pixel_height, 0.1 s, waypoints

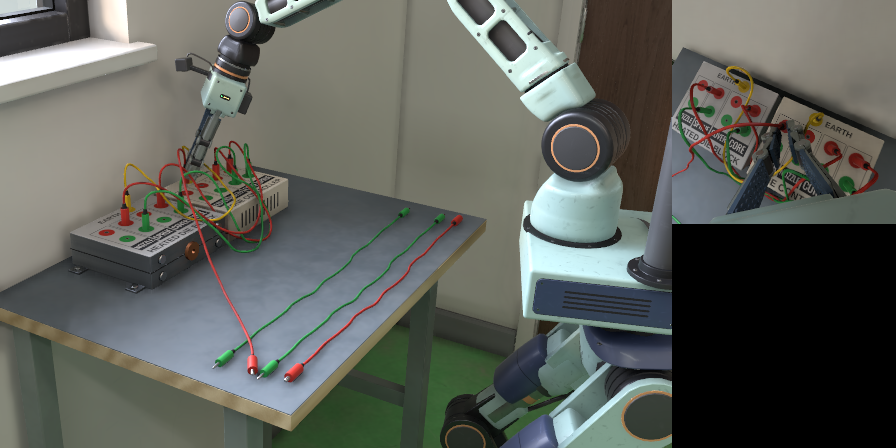R -244 528 1440, -38 92 -9, -19 1 98, 12. Base. Camera 640, 1 40 92, 100 -3 0

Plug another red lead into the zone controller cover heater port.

R191168107500500500488 B500500500
